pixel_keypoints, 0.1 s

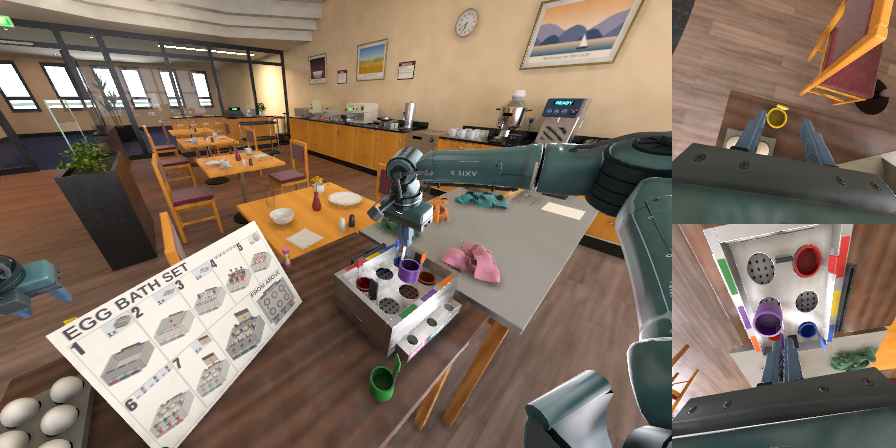R 180 42 580, 19 76 62, -66 -36 66, 3. L -621 171 479, -29 60 75, 77 -32 55, 48. Base. Camera 583, 0 -87 -49

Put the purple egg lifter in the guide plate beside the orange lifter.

R572485537575541533570536525 L179602575244616565202636581 B500500500
